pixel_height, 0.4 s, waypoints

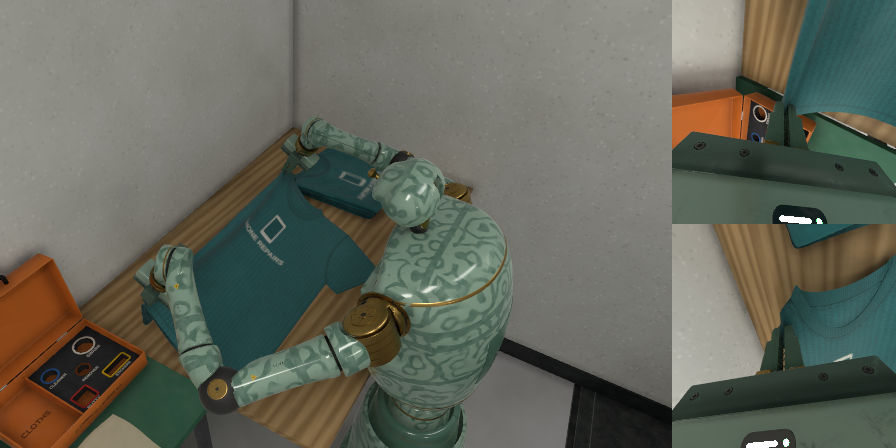R -99 1033 1426, -45 86 24, 76 51 -40, 4. L -394 1030 860, -46 86 24, 76 52 -39, 4. Base. Camera 1203, 4 66 75, 100 -6 0

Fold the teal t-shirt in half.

R286158213510499520497 L146286217510500519498
